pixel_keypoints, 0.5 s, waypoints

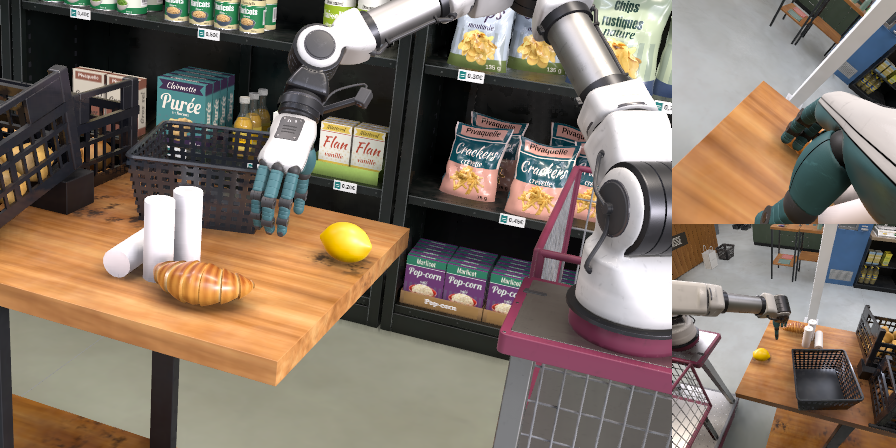R -66 -12 1321, -9 93 35, -28 32 -91, 76, tips 15 1 124, 21 92 126, 4 93 125, -12 93 121. Camera 556, 9 -93 -35

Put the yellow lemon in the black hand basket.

R527332560529436557508463559t500498500i500502500m500501500r500501500
